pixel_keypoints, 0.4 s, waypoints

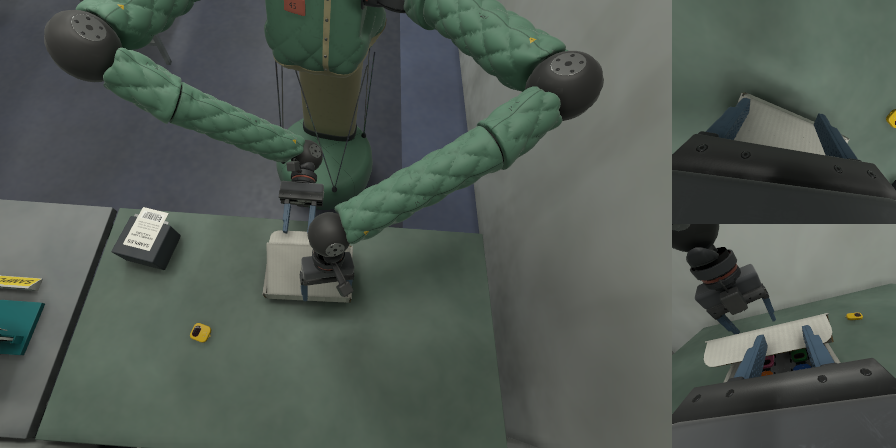R -96 13 842, -8 94 -32, -100 -8 1, 50. L -25 166 813, -6 70 71, -98 10 -18, 90. Base. Camera 922, 2 -40 -92

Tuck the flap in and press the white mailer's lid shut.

R466442501475508501447504500 L469571546448608558492614532 B500500500
